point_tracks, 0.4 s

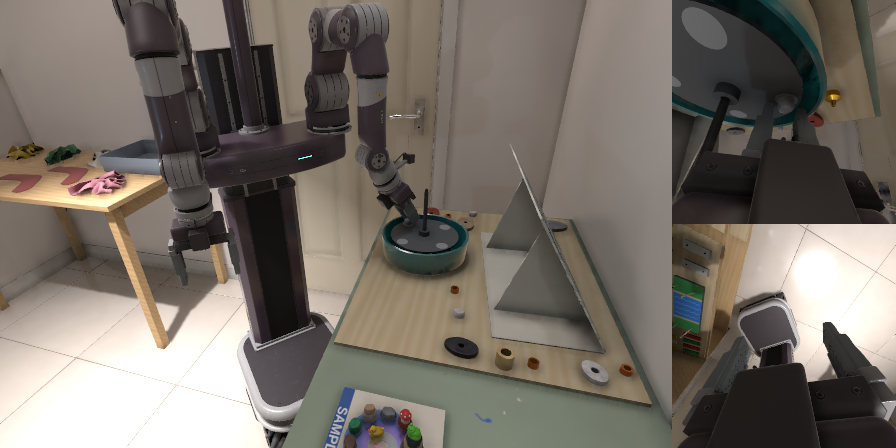R -258 98 773, 6 88 47, -95 19 -23, 94. L 202 -24 1025, 52 61 60, -45 -39 80, 27. Base. Camera 1367, -6 -88 -47
0: (195.9, 219.2, 0.717)
1: (237.8, 264.8, 0.786)
2: (180.7, 276.9, 0.760)
10: (389.8, 184.7, 0.954)
11: (403.7, 211.0, 1.044)
12: (414.3, 217.5, 1.006)
base: (0.000, 0.000, 0.000)

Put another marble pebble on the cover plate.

0: (195.9, 219.0, 0.717)
1: (237.8, 264.6, 0.786)
2: (180.7, 276.8, 0.760)
10: (379.2, 174.7, 0.918)
11: (394.4, 206.3, 1.005)
12: (403.0, 216.7, 0.949)
